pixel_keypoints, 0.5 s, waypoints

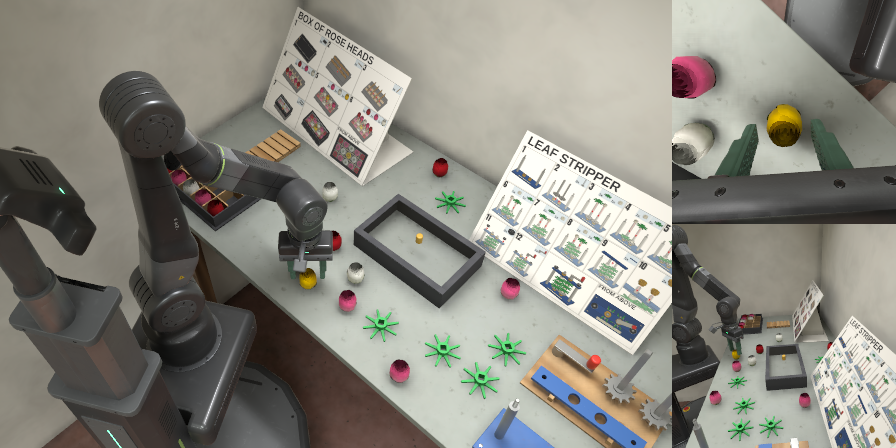R -62 107 1349, 1 64 77, -100 1 -1, 54. Base. Camera 1151, 0 -64 -77

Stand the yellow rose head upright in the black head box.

R469522502484571502458572502 B500500500
